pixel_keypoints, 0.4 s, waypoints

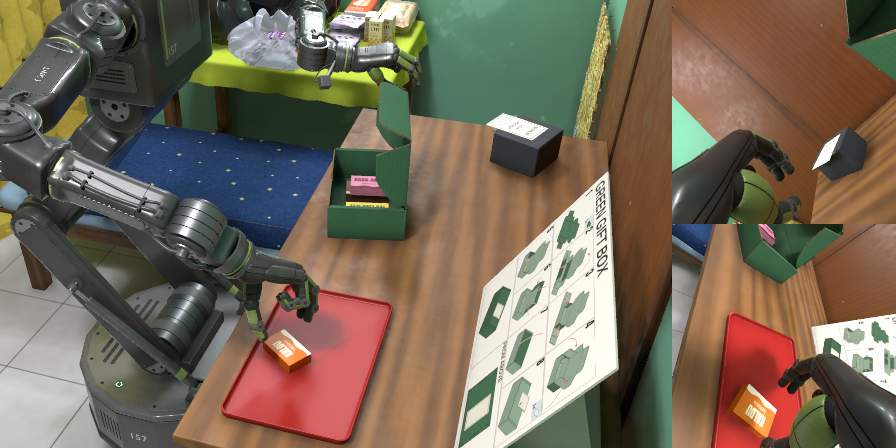R -78 147 1093, 17 92 35, 78 -34 53, 60, tips 15 9 124, 23 84 125, 6 84 126, -10 40 66, -21 39 60. L 160 -308 1621, 71 52 48, -71 47 53, 24, tips 15 -27 124, 24 -66 125, 6 -67 125, -10 -41 66, -21 -39 60. Base. Camera 1615, 2 -82 -57

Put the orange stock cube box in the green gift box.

R431576525424699523468663525t500500500i500500500m500500500r500500500l500500500 L534240500562301501579282499t500500500i500501501m500500501l501500500 B500500500
